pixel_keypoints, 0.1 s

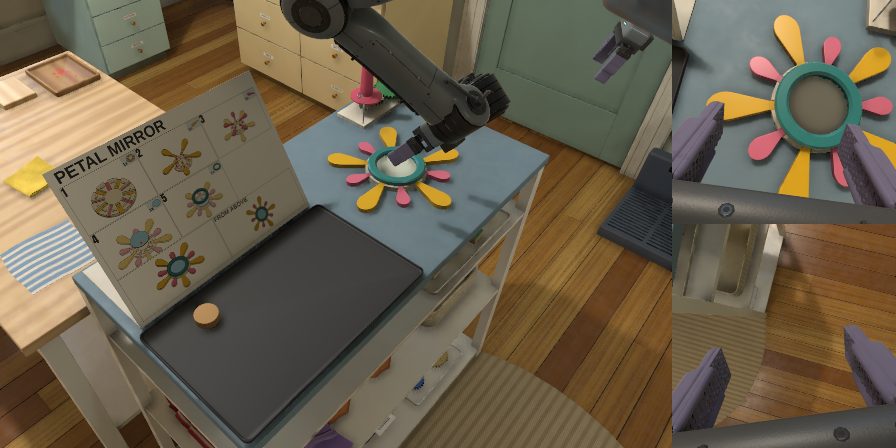R 639 -379 1338, -36 60 71, 30 -65 70, 94. L 150 -156 1109, -47 26 85, 67 -53 53, 94. Base. Camera 813, 0 -71 -71

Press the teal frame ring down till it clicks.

R799201500 L615347482592366484558405483 B500500500
